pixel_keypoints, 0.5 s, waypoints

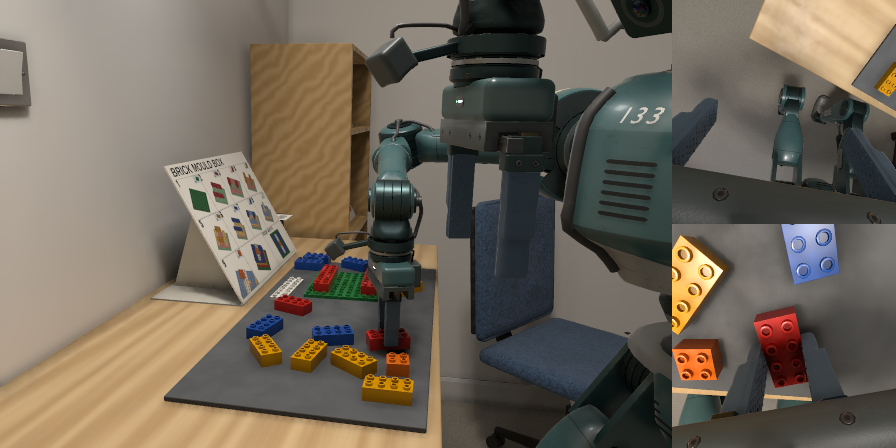R 81 169 842, -1 98 21, -14 -21 97, 30. L 115 13 428, -2 98 20, -8 -20 98, 110. Base. Camera 368, 2 -98 -20

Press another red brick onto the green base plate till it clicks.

R531482687530577701530573663 L655289501 B500500500
